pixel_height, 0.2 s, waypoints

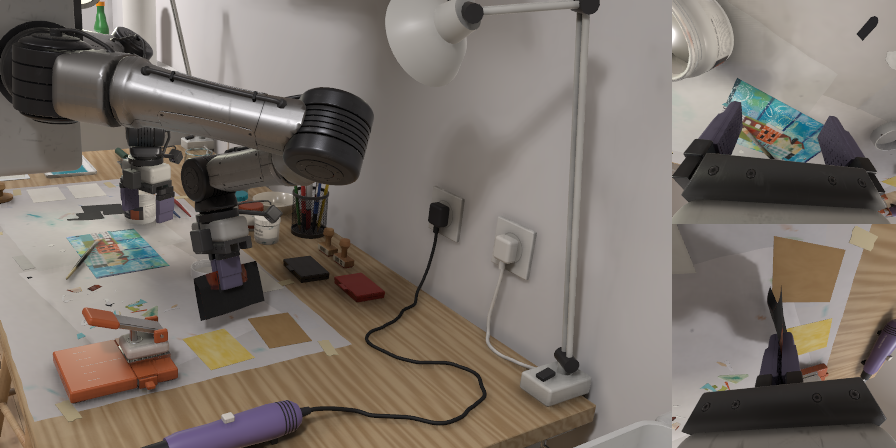R -144 512 1089, 22 94 -25, 64 -33 -69, 2. L -362 520 1430, 0 100 0, 82 0 -58, 94. Base. Camera 587, 2 35 94, 100 -7 0

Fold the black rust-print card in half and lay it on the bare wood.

R237294073490506491498 L146209067500500500500
